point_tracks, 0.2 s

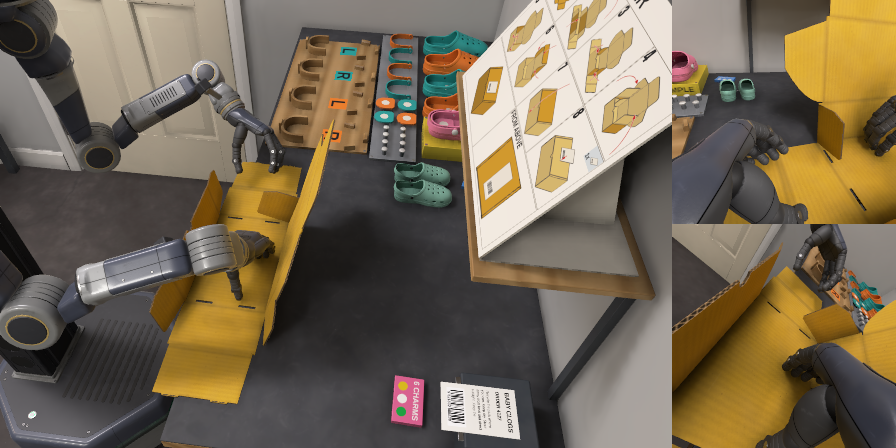R -178 96 1025, 4 68 73, 17 -73 66, 86, tips 15 -4 125, 21 98 126, 4 97 125, -12 98 122, -27 98 105. L -181 -128 1173, 1 100 7, -99 0 16, 62, tips 15 -8 124, 21 -85 125, 4 -85 125, -12 -86 122, -28 -88 109. Base. Camera 1618, 2 -68 -73
0: (233.6, 231.2, 0.937)
1: (237.1, 293.7, 0.989)
2: (252.3, 251.1, 1.060)
3: (0.015, -0.004, 0.125)
4: (0.021, 0.098, 0.126)
5: (0.004, 0.097, 0.125)
6: (-0.012, 0.098, 0.122)
7: (-0.027, 0.098, 0.105)
10: (254.0, 112.8, 1.164)
11: (237.7, 166.7, 1.179)
12: (272.6, 166.2, 1.166)
13: (0.015, -0.008, 0.124)
14: (0.021, -0.085, 0.125)
15: (0.004, -0.085, 0.125)
16: (-0.012, -0.086, 0.122)
17: (-0.028, -0.088, 0.109)
base: (0.000, 0.000, 0.000)

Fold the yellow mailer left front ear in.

0: (235.0, 235.7, 0.945)
1: (238.0, 295.2, 0.999)
2: (251.4, 259.4, 1.062)
3: (0.015, 0.000, 0.125)
4: (0.021, 0.097, 0.126)
5: (0.004, 0.086, 0.126)
6: (-0.013, 0.098, 0.122)
10: (231.3, 111.5, 1.155)
11: (222.6, 165.3, 1.199)
12: (255.5, 163.8, 1.178)
13: (0.015, -0.008, 0.125)
15: (0.004, -0.085, 0.126)
